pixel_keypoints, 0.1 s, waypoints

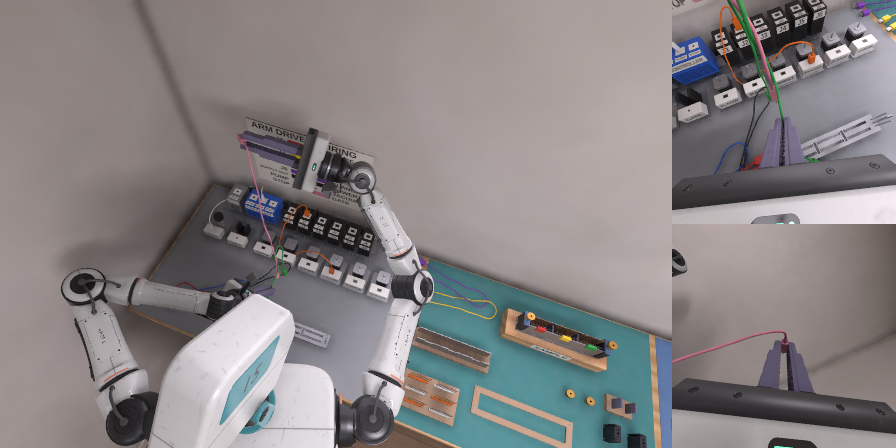R -189 -178 801, -95 -29 -11, 30 -80 -52, 11. L -212 213 1189, 31 2 95, 81 52 -28, 3. Base. Camera 1274, 3 -51 -86

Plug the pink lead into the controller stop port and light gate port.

R465393483409373480411361487 L416609504438602505434598503 B500500500
